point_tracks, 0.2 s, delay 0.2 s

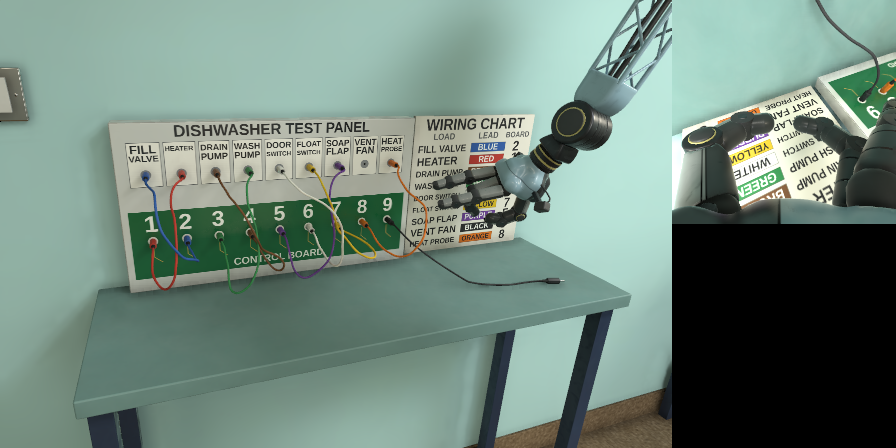R 325 -16 1052, -51 61 61, -86 -33 -39, 23, tips 0 -24 158, 30 125 157, 0 22 160, -30 124 157. Camera 450, 3 -94 -34
0: (518.6, 180.7, 0.979)
1: (486.0, 219.2, 1.060)
2: (471.9, 212.9, 1.043)
3: (0.000, -0.024, 0.158)
4: (0.030, 0.125, 0.157)
5: (0.000, 0.022, 0.160)
6: (-0.030, 0.124, 0.157)

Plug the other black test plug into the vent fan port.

0: (534.0, 187.1, 0.954)
1: (511.4, 227.3, 1.043)
2: (493.9, 219.6, 1.043)
5: (0.000, 0.023, 0.160)
6: (-0.030, 0.125, 0.156)
